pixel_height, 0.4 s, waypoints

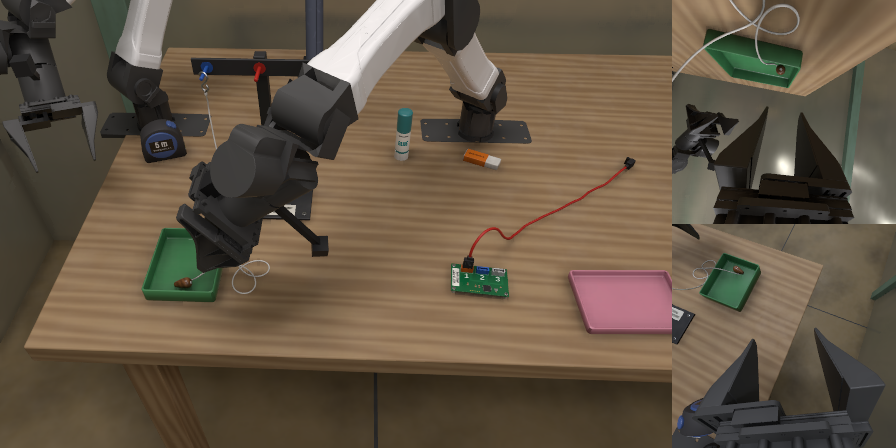R -396 529 644, 26 71 -65, -87 -12 -48, 75. L -167 560 488, -80 60 3, -4 0 -100, 40. Camera 650, 0 72 69, 100 1 0

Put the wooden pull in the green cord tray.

done
